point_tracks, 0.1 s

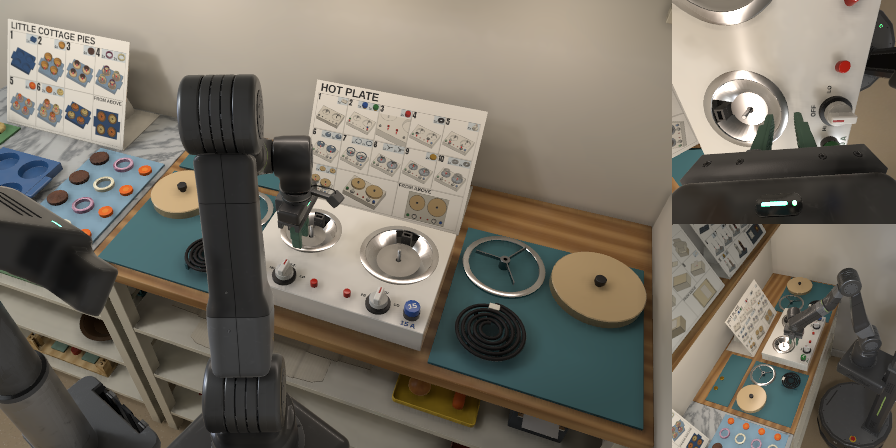R -78 28 1258, 1 71 71, -32 67 -67, 28. Base. Camera 1019, -1 -71 -71
0: (296.4, 195.2, 1.173)
1: (303.4, 228.4, 1.274)
2: (295.3, 243.5, 1.242)
base: (0.000, 0.000, 0.000)

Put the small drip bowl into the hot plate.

0: (297.4, 201.0, 1.184)
1: (304.0, 233.5, 1.285)
2: (296.6, 248.7, 1.253)
